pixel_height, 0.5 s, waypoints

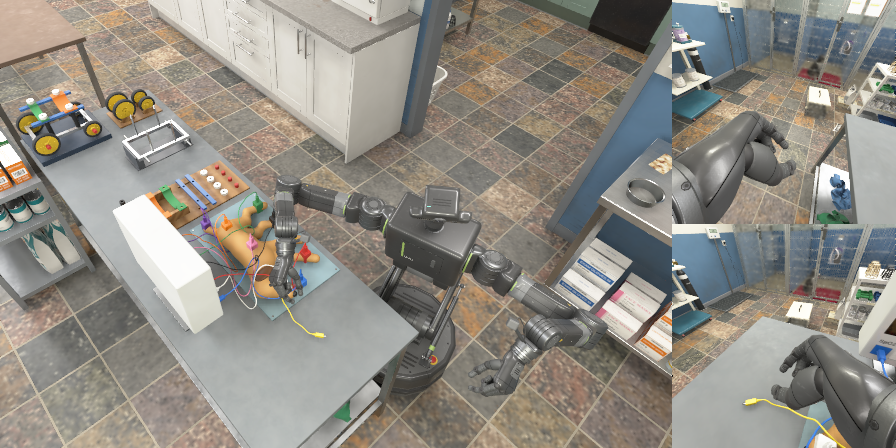R -71 1268 770, 47 80 -38, -62 -1 -78, 12, tips 15 28 125, 15 65 125, 6 44 74, -10 40 66, -22 39 59. L 421 1197 477, -66 74 12, 18 0 98, 10, tips 15 -29 124, 15 -65 126, 6 -44 74, -10 -40 66, -21 -39 59. Base. Camera 1446, 3 76 65, 100 -5 0

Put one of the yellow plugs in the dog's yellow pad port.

R294294179500500500501t500500500i500500500m500500500r500500500l500500500 L472378252500500500500t500500501i501500500m500500500r500500500l501500500 B503502509
